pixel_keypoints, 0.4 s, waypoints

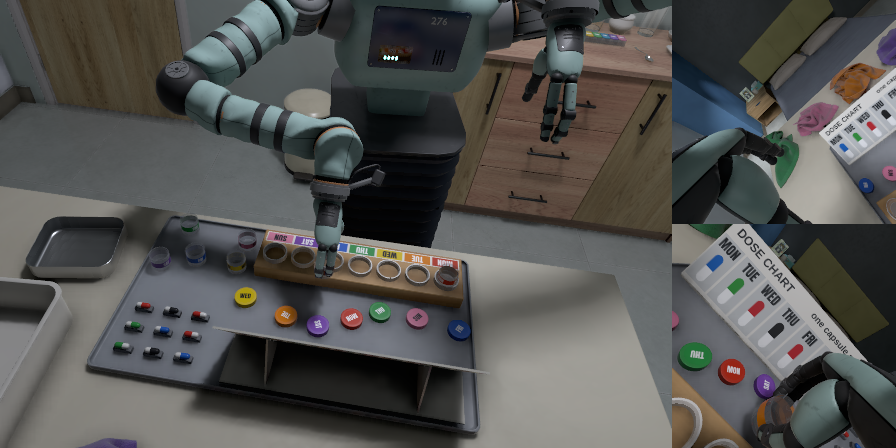R -14 66 828, -7 71 70, -15 68 -71, 28, tips 13 20 104, 18 58 105, 3 61 105. L 276 -150 652, -7 71 70, 0 -70 71, 81, tips 13 10 103, 18 -89 104, 3 -90 105. Base. Camera 721, 7 -71 -70

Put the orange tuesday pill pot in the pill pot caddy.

R557477520547542511546562525t501515496i500491497m500494498 L737204500 B500500500
